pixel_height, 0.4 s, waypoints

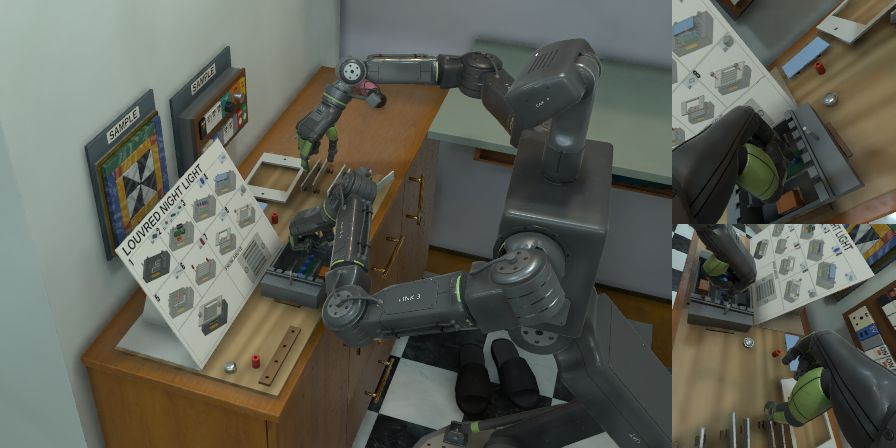R -25 1038 1600, 0 100 -1, -77 0 -64, 36, tips 15 11 124, 15 82 126, 6 43 74, -10 40 66, -22 39 59. L -38 1127 1386, 0 100 0, 94 0 -34, 0, tips 21 -44 80, 17 -47 124, 6 -44 74, -10 -40 66, -23 -39 60. Base. Camera 1181, 1 61 80, 100 -2 0

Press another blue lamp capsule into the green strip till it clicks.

R318161143500500500501t500500500i500500500m500500500r500500499l500500500 L311257036500500500500t501500500i500499500m500501500r500500500l500500500 B500500500
